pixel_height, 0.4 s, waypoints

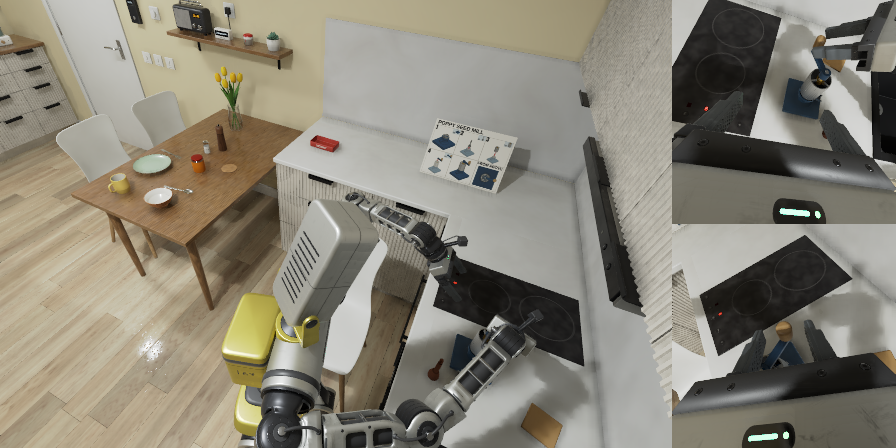R 569 860 517, 55 64 54, 70 -1 -71, 55. L 433 821 649, 66 69 -28, -39 0 -92, 108. Base. Camera 1058, 4 68 74, 100 -6 0

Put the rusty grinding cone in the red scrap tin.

R502335222500500500500 L458282237 B500500500
